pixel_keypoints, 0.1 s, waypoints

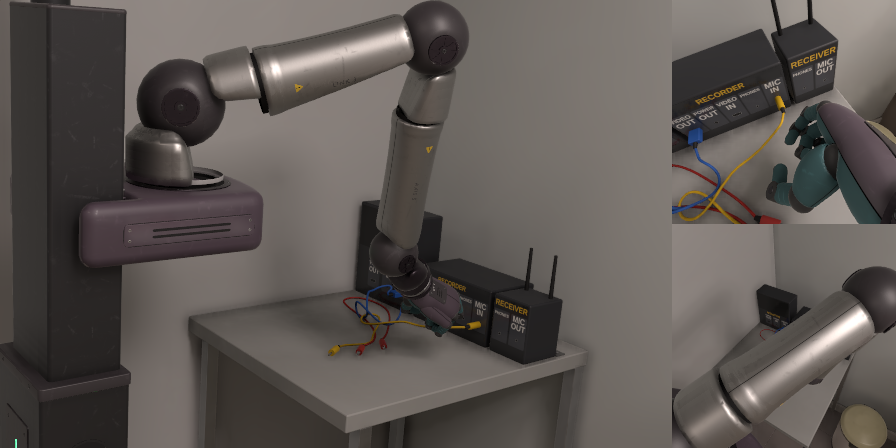R 160 166 1556, -21 52 83, 97 23 10, 14, tips 18 26 106, 17 68 108, 6 43 74, -10 40 66, -22 40 59. Base. Camera 556, 7 -97 -22

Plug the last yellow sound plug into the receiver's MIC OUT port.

R609592502571636496585638501t500500500i500500500m500500499r500500500l500500500 B500500500
